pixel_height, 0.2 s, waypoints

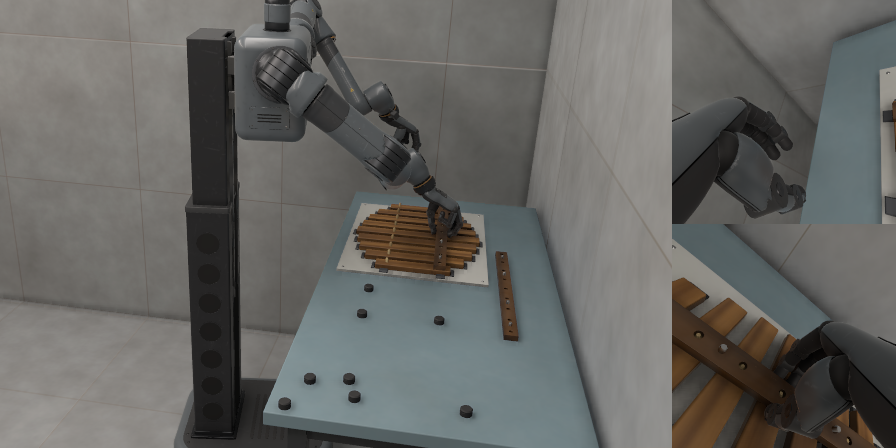R 336 773 1873, 0 100 -1, 99 0 -16, 28, tips 16 24 124, 25 68 125, 6 68 125, -14 43 56. L 248 651 2210, 0 100 -1, -87 -1 -50, 40, tips 17 -18 124, 26 -75 124, 6 -75 125, -13 -40 66. Base. Camera 814, 2 38 93, 100 -4 0

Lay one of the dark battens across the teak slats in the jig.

R441229041500500500505t500497500i500503500m500503500r500500500 L404153164500500500499t500500500i500500500m500499500r500500500 B500500500
